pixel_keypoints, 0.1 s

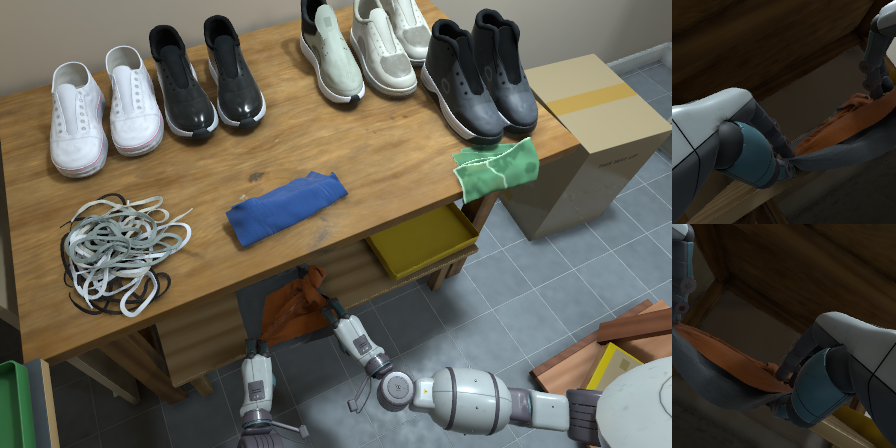R -18 242 1189, -46 -26 85, -30 -85 -42, 21, tips 21 37 153, 30 79 155, 6 79 155. L -189 314 1137, -16 -26 95, 12 95 28, 0, tips 22 -50 154, 30 -70 155, 6 -66 155. Base. Camera 1495, 1 -56 -83

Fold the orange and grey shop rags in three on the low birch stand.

R515668497496649500490626498t500500500i500501500m500500500 L424728500t502481493i499513496m501506497
